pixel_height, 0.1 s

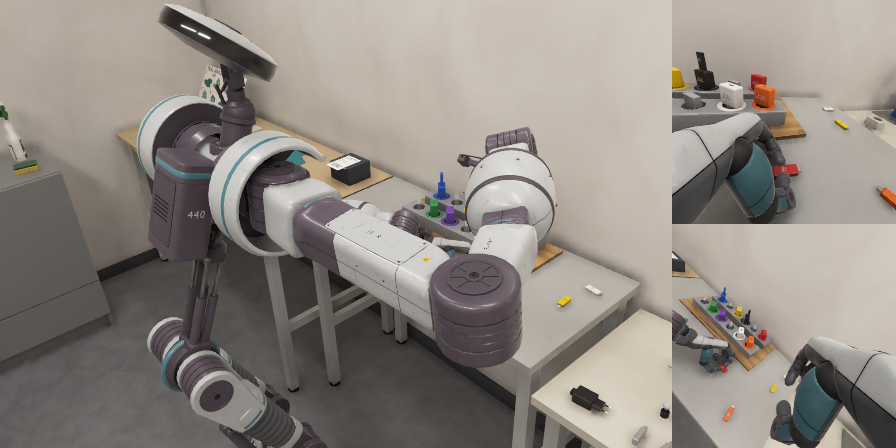R 344 684 1133, 0 100 0, 62 0 79, 15, tips 24 33 133, 26 83 136, 9 54 93. L 296 1008 1363, 36 77 -53, -83 0 -56, 4, tips 25 -39 133, 27 -73 135, 9 -54 83. Base. Camera 1008, -5 50 87, 100 9 0

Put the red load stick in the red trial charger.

R517223324t500501500i500500500m500500499 L472276020501503500496t500498499i501503498m500499498 B500500500
